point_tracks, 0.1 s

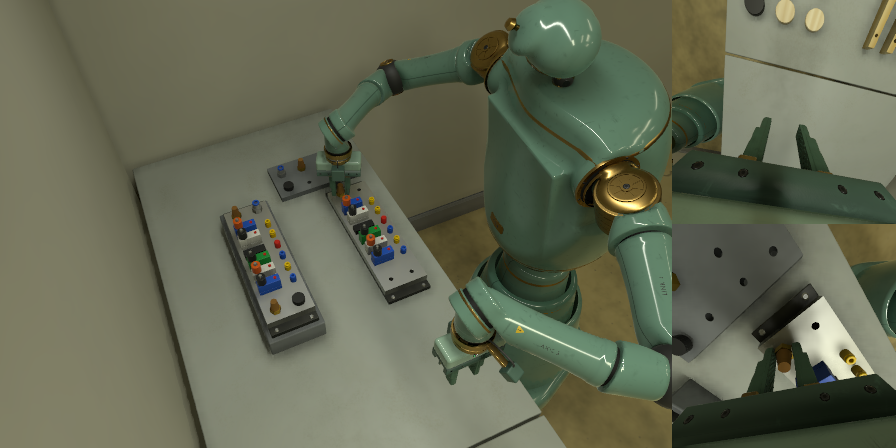R 12 -89 1498, 5 66 75, 100 2 -8, 24. L 224 262 1001, 5 66 75, -92 33 -22, 36. Camera 1920, -5 -66 -75
0: (337.5, 155.7, 1.408)
1: (331.3, 189.4, 1.500)
2: (347.9, 189.5, 1.496)
10: (470.2, 336.6, 0.911)
11: (447.9, 377.0, 0.995)
12: (475.3, 364.9, 1.007)

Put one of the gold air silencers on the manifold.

0: (337.6, 155.8, 1.408)
1: (332.1, 189.5, 1.500)
2: (347.3, 189.6, 1.497)
10: (470.2, 336.5, 0.911)
11: (447.9, 376.9, 0.995)
12: (475.3, 364.8, 1.007)
